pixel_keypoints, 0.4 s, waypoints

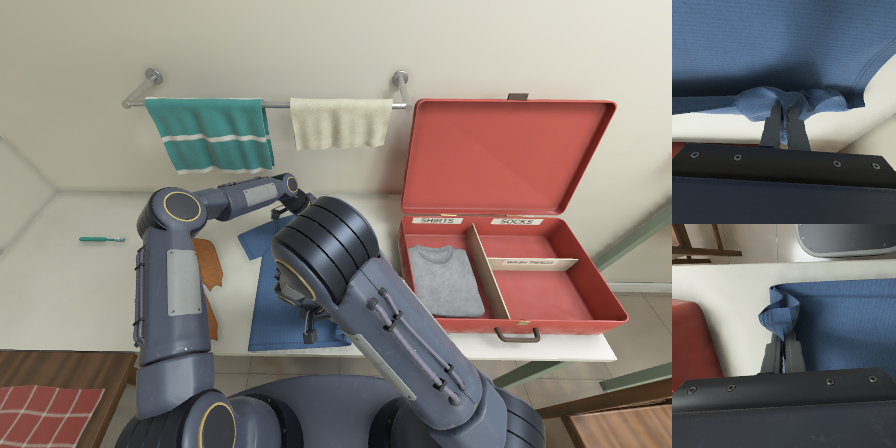R 13 254 744, 45 57 69, -89 32 31, 3. L -39 13 921, 49 51 71, -3 -80 59, 7. Base. Head 0 50. Camera 776, 0 -64 -77

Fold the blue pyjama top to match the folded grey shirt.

R475619516504641509499643507 L465479524486503521485516513 B500500500 E499500
